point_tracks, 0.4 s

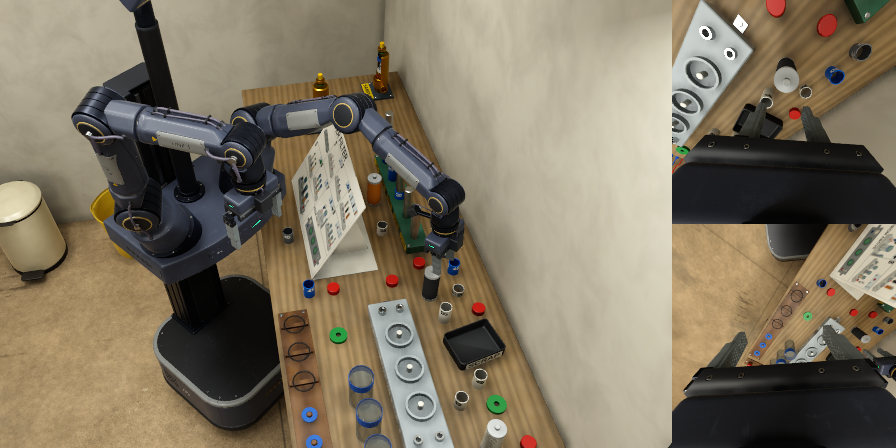R -169 5 1346, 2 68 73, 65 -56 51, 110. L 275 99 1618, 9 72 68, 64 -57 52, 52. Base. Camera 1416, -2 -68 -73
0: (249.3, 184.4, 1.258)
1: (233.4, 243.1, 1.312)
2: (277.1, 208.6, 1.379)
10: (443.8, 228.1, 1.536)
11: (450.2, 253.5, 1.636)
12: (434.9, 270.4, 1.599)
base: (0.000, 0.000, 0.000)

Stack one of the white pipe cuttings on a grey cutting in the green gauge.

0: (249.2, 184.6, 1.258)
1: (233.4, 243.3, 1.312)
2: (277.0, 208.8, 1.379)
10: (445.2, 255.4, 1.544)
11: (456.2, 282.5, 1.634)
12: (437.6, 297.8, 1.602)
